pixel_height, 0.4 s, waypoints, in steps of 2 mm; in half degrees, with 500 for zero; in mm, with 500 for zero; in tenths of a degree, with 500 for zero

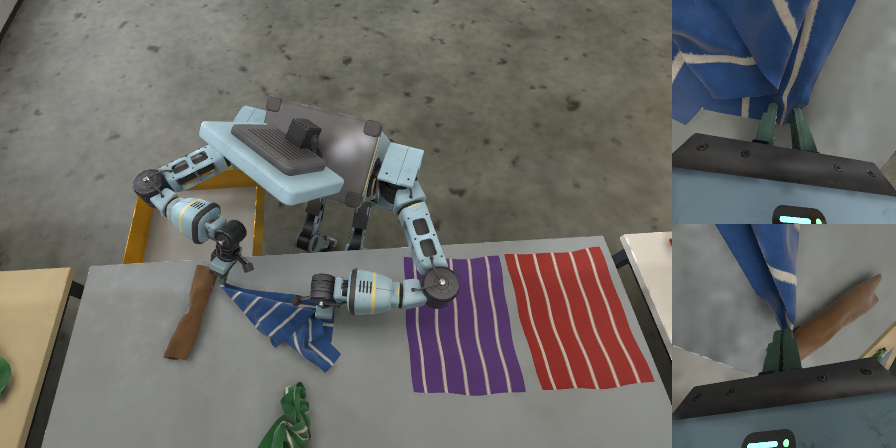R -430 1147 382, -35 86 -36, -28 -46 -84, 2. L -84 1187 293, 0 100 0, 11 0 99, 20. Base. Camera 2000, -4 89 45, 100 5 0

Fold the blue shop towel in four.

R222278427500500500498 L328308406501500499490 B500500500
